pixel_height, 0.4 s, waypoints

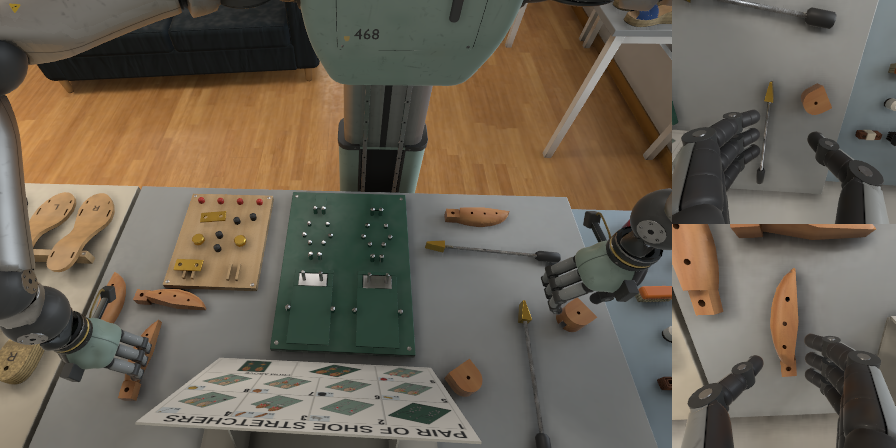R -415 722 195, 0 100 0, 100 0 -3, 48, tips 0 -33 145, 23 32 147, 0 32 147, -23 32 147. L 406 639 279, -1 100 0, 100 1 -5, 55, tips 0 37 145, 23 -35 146, 0 -36 147, -23 -35 146. Base. Camera 775, -2 82 57, 100 2 0

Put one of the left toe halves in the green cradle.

R133368004500500500501t500500500i500500500m500500500r500500500 L575295136500500500501t500501500i500501500m500499500r500501500 B500500500
